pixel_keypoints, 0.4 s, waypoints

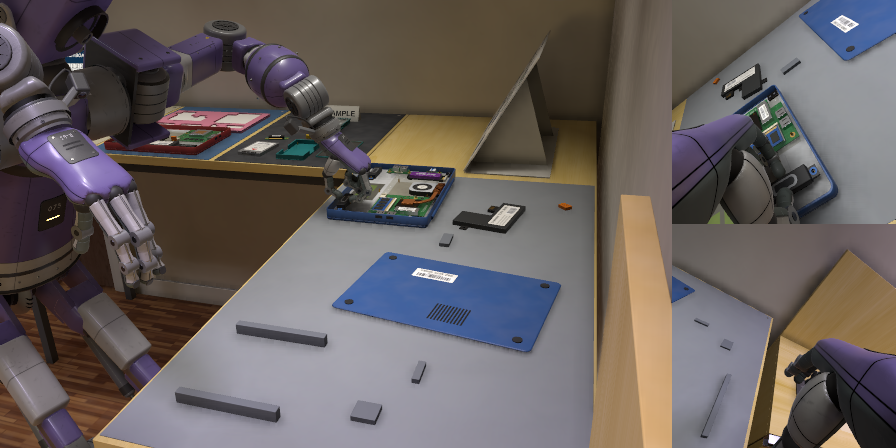R -233 32 702, 5 92 39, 82 18 -54, 96, tips 15 -12 123, 21 106 124, 4 106 125, -13 107 122. L 20 -45 1349, -8 89 45, -95 -21 25, 6, tips 17 -32 107, 18 -60 109, 7 -45 62, -10 -43 56. Base. Camera 514, -5 -92 -39

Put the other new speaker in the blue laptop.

R258381500 L514388502505469501514472503t500490494i502511494m500500500r500500500
